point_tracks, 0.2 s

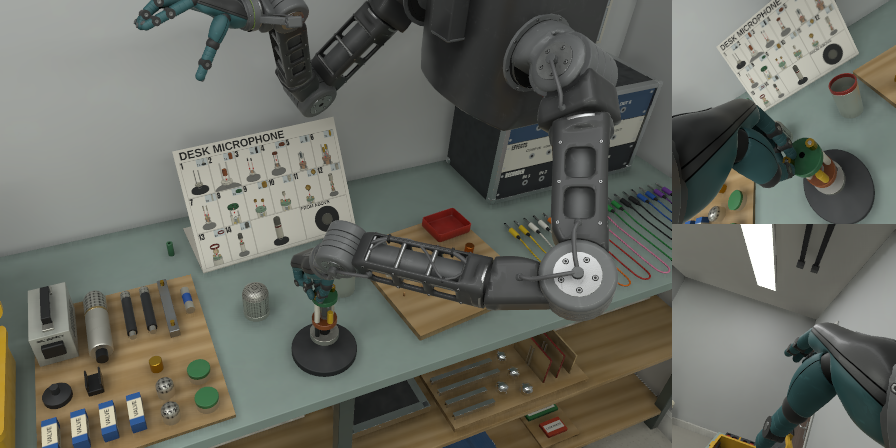R -258 -280 959, -58 81 -12, -57 -51 -64, 96, tips 15 -12 123, 21 106 124, 4 106 125, -13 107 122. L -36 135 1160, -1 79 61, 54 52 -66, 2, tips 14 -37 124, 24 -55 126, 6 -54 125, -10 -42 56. Base. Camera 1009, 2 -78 -62
0: (219.2, -8.4, 0.973)
1: (200.0, 72.7, 0.996)
2: (145.9, 22.3, 0.922)
3: (0.015, -0.012, 0.123)
4: (0.021, 0.106, 0.124)
5: (0.004, 0.106, 0.125)
6: (-0.013, 0.107, 0.122)
10: (315.9, 245.3, 1.086)
11: (319.3, 296.1, 1.152)
12: (313.4, 289.4, 1.167)
13: (0.014, -0.037, 0.124)
14: (0.024, -0.055, 0.126)
15: (0.006, -0.054, 0.125)
16: (-0.010, -0.042, 0.056)
base: (0.000, 0.000, 0.000)

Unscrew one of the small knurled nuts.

0: (219.4, -8.4, 0.974)
1: (200.1, 72.7, 0.997)
2: (146.0, 22.3, 0.922)
10: (316.5, 244.9, 1.087)
11: (320.9, 294.1, 1.157)
12: (312.2, 290.2, 1.165)
13: (0.016, -0.047, 0.121)
14: (0.023, -0.049, 0.123)
15: (0.005, -0.049, 0.123)
